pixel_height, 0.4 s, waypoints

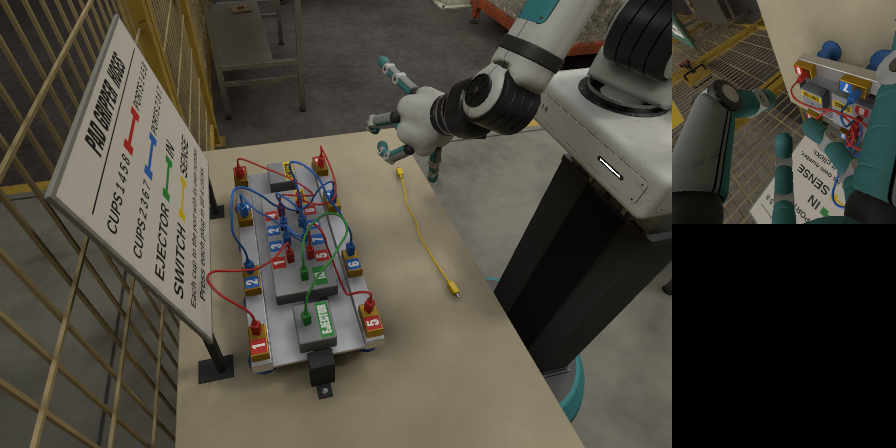R 101 412 618, -41 62 66, -79 11 -60, 36, tips 0 -26 147, 113 -36 130, 16 21 147, -15 21 146, -112 -37 130. Base. Camera 668, 1 73 69, 100 -1 0

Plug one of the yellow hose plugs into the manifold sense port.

R398124216522478459501t500500500i500500500m500500500r500500500l499500499 B500500500
